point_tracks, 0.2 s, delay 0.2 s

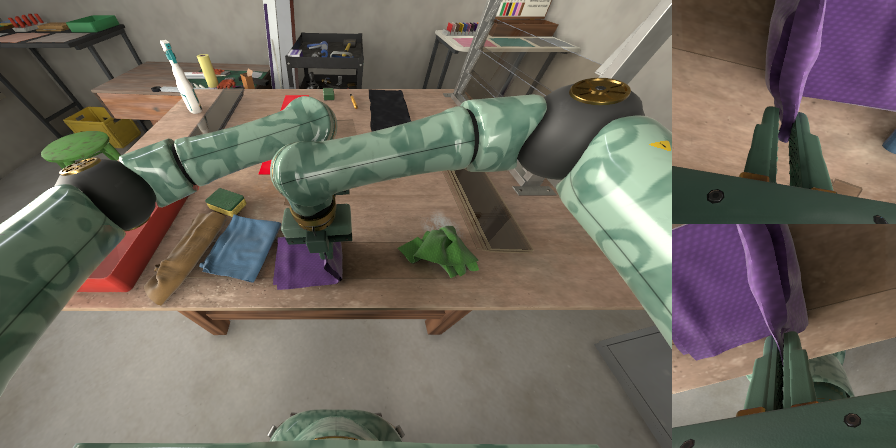R -20 58 464, 11 59 80, 99 -6 -8, 3. L -20 -26 531, 10 65 76, -100 5 8, 10. Base. Head 0 50. Camera 497, 0 -64 -77
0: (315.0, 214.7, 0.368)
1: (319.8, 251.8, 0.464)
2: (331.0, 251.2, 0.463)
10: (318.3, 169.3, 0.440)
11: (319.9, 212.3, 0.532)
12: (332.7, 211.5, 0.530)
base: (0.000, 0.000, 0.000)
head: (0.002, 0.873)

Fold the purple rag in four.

0: (285.0, 224.8, 0.386)
1: (300.1, 258.3, 0.482)
2: (309.3, 257.5, 0.479)
10: (292.8, 179.5, 0.459)
11: (303.0, 219.4, 0.550)
12: (313.3, 218.3, 0.547)
